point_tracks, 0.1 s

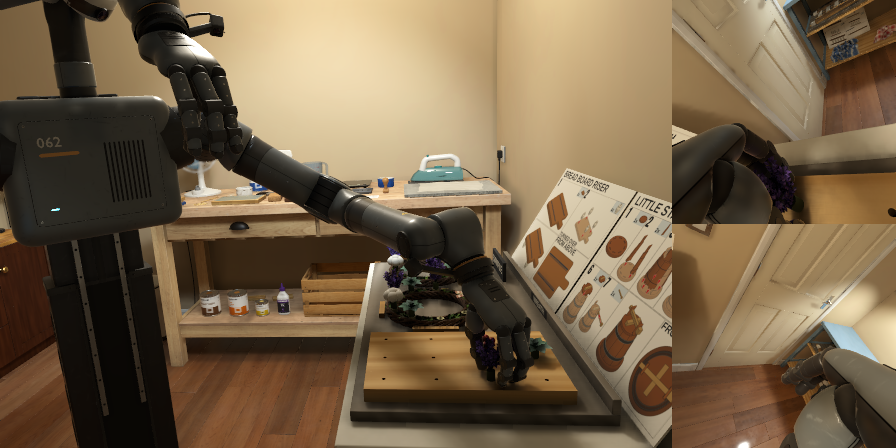R -154 -97 584, 7 97 21, 57 14 -81, 96, tips 17 -13 122, 29 106 123, 6 107 125, -18 107 121. L 241 220 750, 7 97 22, -46 -17 87, 33, tips 17 -22 124, 26 -71 125, 6 -71 125, -13 -40 67. Base. Camera 449, -7 -97 -21
0: (192.5, 35.1, 0.558)
1: (189.4, 141.4, 0.631)
2: (224.1, 142.0, 0.537)
3: (0.017, -0.013, 0.122)
4: (0.029, 0.106, 0.123)
5: (0.006, 0.107, 0.125)
6: (-0.018, 0.107, 0.121)
10: (493.0, 293.4, 0.723)
11: (480.4, 360.1, 0.773)
12: (506.1, 374.7, 0.727)
13: (0.017, -0.022, 0.124)
14: (0.026, -0.071, 0.125)
15: (0.006, -0.071, 0.125)
16: (-0.013, -0.040, 0.067)
base: (0.000, 0.000, 0.000)

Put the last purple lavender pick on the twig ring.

0: (192.5, 35.1, 0.558)
1: (189.5, 141.4, 0.631)
2: (224.2, 141.9, 0.537)
10: (493.1, 293.3, 0.723)
11: (484.8, 362.5, 0.765)
12: (501.3, 371.9, 0.735)
13: (0.017, -0.032, 0.124)
14: (0.025, -0.060, 0.124)
15: (0.006, -0.059, 0.125)
16: (-0.013, -0.041, 0.067)
